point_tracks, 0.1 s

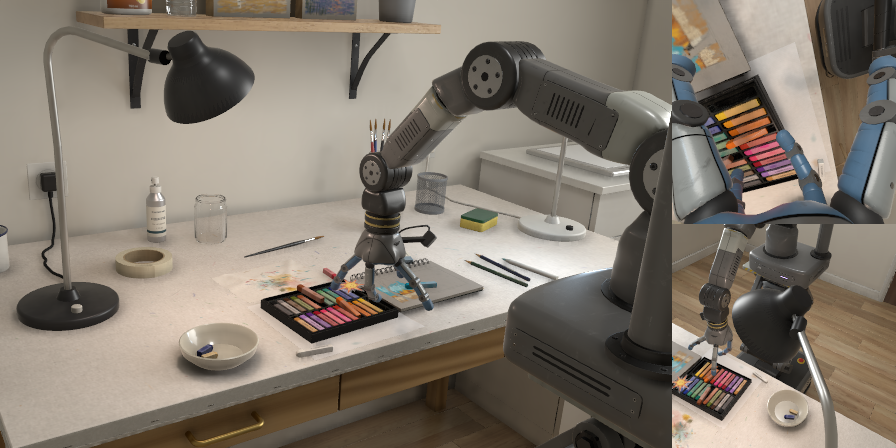R 70 129 1231, -5 95 31, -50 25 -83, 81, tips 0 -97 106, 96 0 108, 0 -2 116, -83 0 118. Camera 560, 5 -95 -31
0: (380.4, 232.2, 1.194)
1: (388.5, 288.2, 1.273)
2: (362.0, 307.9, 1.189)
3: (0.000, -0.097, 0.106)
4: (0.096, 0.000, 0.108)
5: (0.000, -0.002, 0.116)
6: (-0.083, 0.000, 0.118)

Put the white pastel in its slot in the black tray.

0: (368.8, 235.2, 1.162)
1: (367.9, 290.2, 1.248)
2: (358.1, 314.7, 1.153)
3: (0.000, -0.098, 0.105)
4: (0.098, 0.000, 0.106)
